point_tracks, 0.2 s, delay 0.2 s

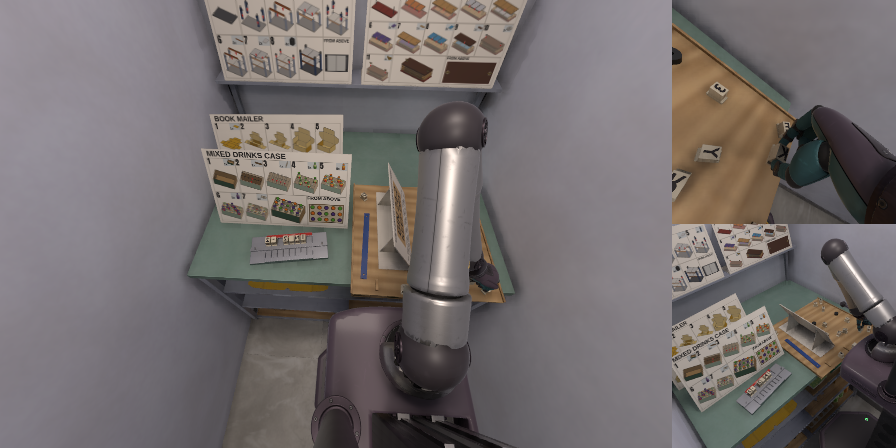R 443 182 793, 0 54 84, 100 3 -2, 9, tips 15 30 124, 16 63 125, 6 45 63, -10 42 56, -22 42 51. Base. Head 3 57. Camera 842, 0 -54 -84
0: (490.3, 264.1, 0.692)
1: (466.1, 278.5, 0.793)
2: (475.1, 278.7, 0.793)
3: (0.015, 0.030, 0.124)
4: (0.016, 0.063, 0.125)
5: (0.006, 0.045, 0.063)
6: (-0.010, 0.042, 0.056)
7: (-0.022, 0.042, 0.051)
base: (0.000, 0.000, 0.000)
head: (0.048, 1.001)

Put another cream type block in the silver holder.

0: (488.3, 264.2, 0.684)
1: (465.5, 278.3, 0.786)
2: (471.9, 279.6, 0.784)
3: (0.018, 0.047, 0.119)
4: (0.018, 0.047, 0.119)
5: (0.007, 0.045, 0.063)
6: (-0.010, 0.043, 0.056)
7: (-0.021, 0.041, 0.051)
